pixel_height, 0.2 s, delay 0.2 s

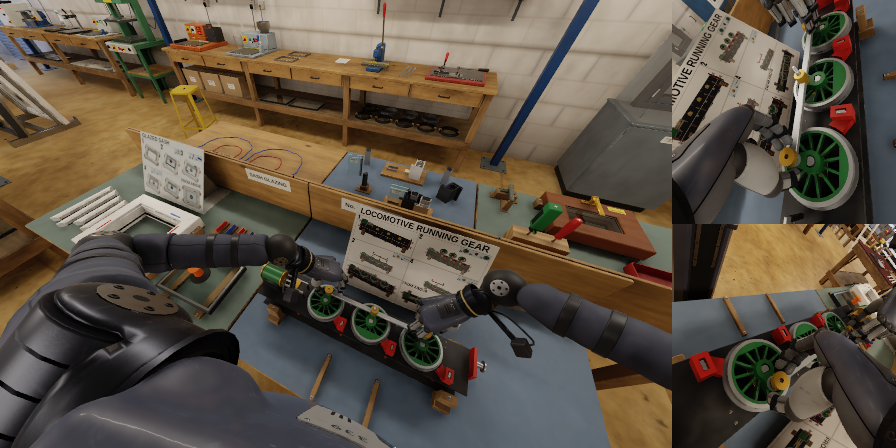R 233 610 178, 1 100 1, -99 1 -13, 31, tips 16 24 124, 23 70 126, 6 70 125, -10 40 66, -22 39 59. L -21 611 297, 0 100 0, -99 0 -13, 31, tips 15 -24 124, 24 -69 125, 6 -70 125, -10 -40 66, -21 -39 60. Base. Camera 771, 0 74 67, 100 0 0

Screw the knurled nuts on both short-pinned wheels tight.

R426331161500413499501t500500500i500500500m500500500r500500500l500500500 L328288160501413500500t500501500i500501500m500501500r500500500l500500500 B500500500
